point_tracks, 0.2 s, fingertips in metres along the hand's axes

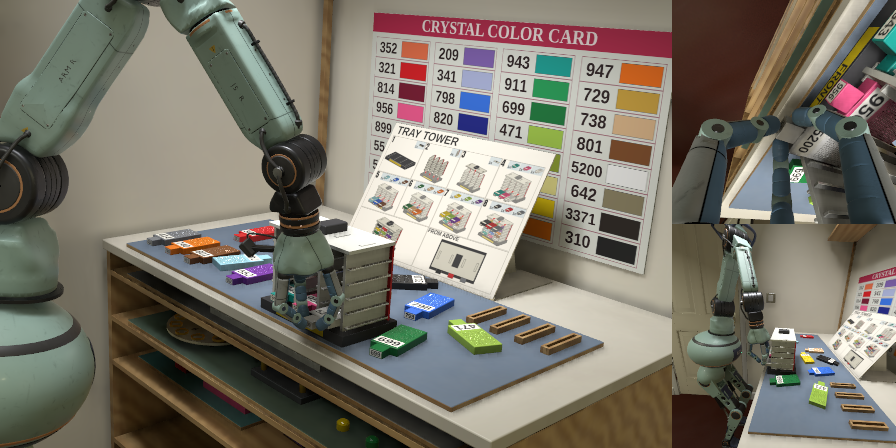R -42 148 1288, 7 94 35, 75 -28 60, 21, tips 0 -13 142, 20 7 145, -20 7 145. Base. Camera 527, 5 -96 -26
0: (301.1, 246.8, 1.246)
1: (297.3, 323.3, 1.276)
2: (317.6, 314.2, 1.300)
3 thumb: (0.000, -0.013, 0.142)
4 index: (0.020, 0.007, 0.145)
5 middle: (-0.020, 0.007, 0.145)
base: (0.000, 0.000, 0.000)

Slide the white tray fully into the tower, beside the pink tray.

0: (298.0, 247.8, 1.241)
1: (293.2, 325.1, 1.269)
2: (315.8, 314.9, 1.296)
3 thumb: (0.000, -0.016, 0.142)
4 index: (0.021, 0.008, 0.145)
5 middle: (-0.022, 0.008, 0.145)
